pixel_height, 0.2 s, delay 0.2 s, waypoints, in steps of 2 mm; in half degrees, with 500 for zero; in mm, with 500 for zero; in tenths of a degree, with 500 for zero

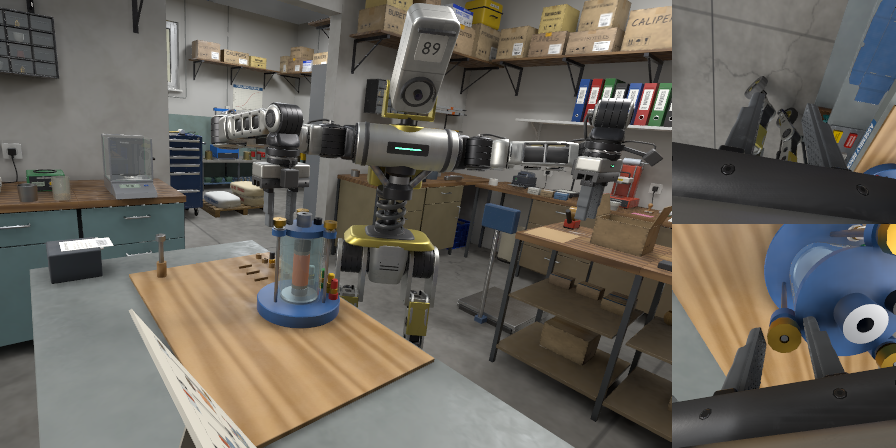R -103 218 800, 0 100 0, 81 0 58, 37. L 559 150 814, 0 100 0, -81 0 -59, 37. Base. Camera 1301, 2 26 96, 100 -9 0

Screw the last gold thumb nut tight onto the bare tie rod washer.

R278219541500396500500 L585213575500501500500
